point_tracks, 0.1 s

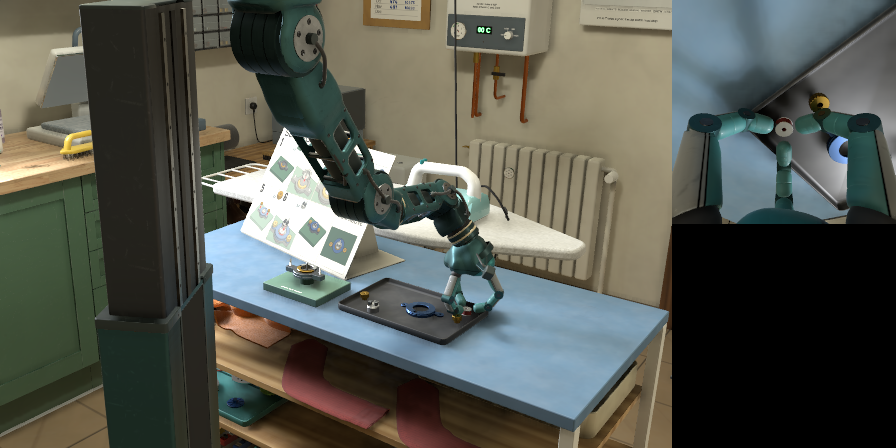R 264 177 1590, 0 95 32, -96 -9 25, 29, tips 0 -22 137, 20 11 136, -20 11 137. Base. Camera 691, 1 -95 -32
0: (468.5, 254.8, 1.551)
1: (477.0, 311.3, 1.584)
2: (453.0, 308.5, 1.596)
3: (0.000, -0.022, 0.137)
4: (0.020, 0.011, 0.136)
5: (-0.020, 0.011, 0.137)
base: (0.000, 0.000, 0.000)

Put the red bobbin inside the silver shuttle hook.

0: (468.6, 255.9, 1.551)
1: (475.6, 312.1, 1.585)
2: (454.6, 309.6, 1.595)
3: (0.000, -0.017, 0.137)
4: (0.016, 0.009, 0.137)
5: (-0.016, 0.008, 0.137)
